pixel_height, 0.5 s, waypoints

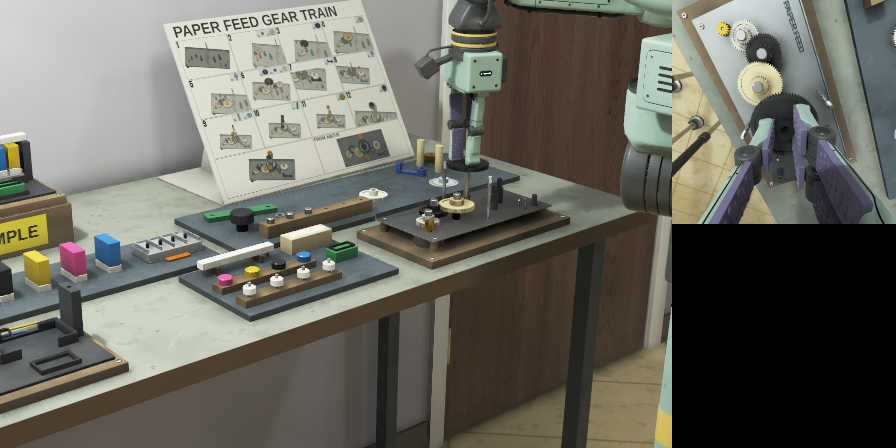R 195 447 1557, 0 100 -1, -32 1 95, 15. Base. Camera 570, 0 34 94, 100 -1 0

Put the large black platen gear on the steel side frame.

R468154115500500500485
